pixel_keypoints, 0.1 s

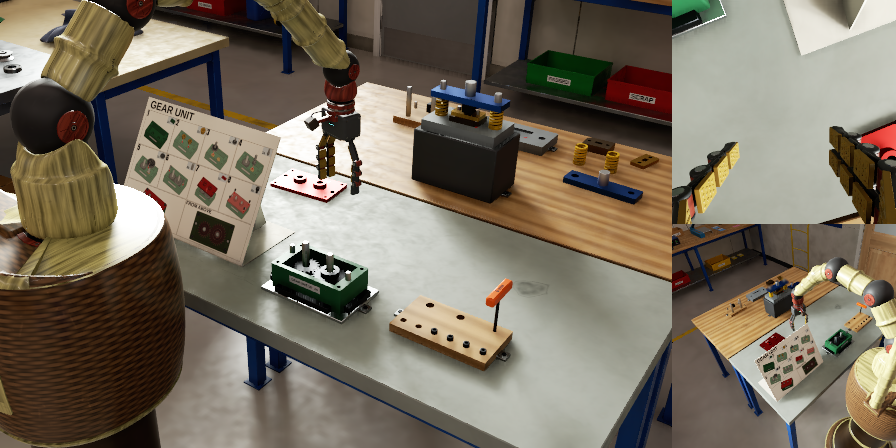R 11 -103 1908, 0 87 49, -60 -39 70, 99. Base. Camera 981, 0 -87 -50

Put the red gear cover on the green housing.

R497356527506443518488407535 B500500500
